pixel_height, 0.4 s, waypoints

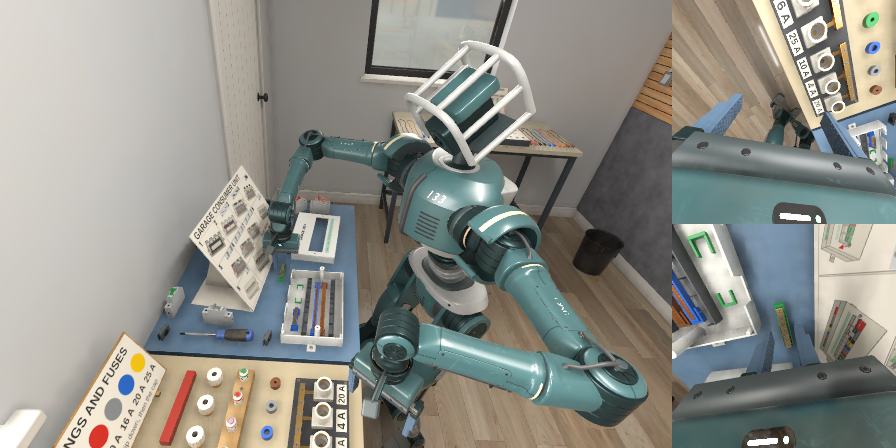R -127 804 880, 0 100 0, -100 0 2, 30. L 122 650 342, 1 100 -1, -77 1 64, 110. Base. Camera 847, 4 58 81, 100 -6 0

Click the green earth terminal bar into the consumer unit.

R281270017500500500500 L379405197
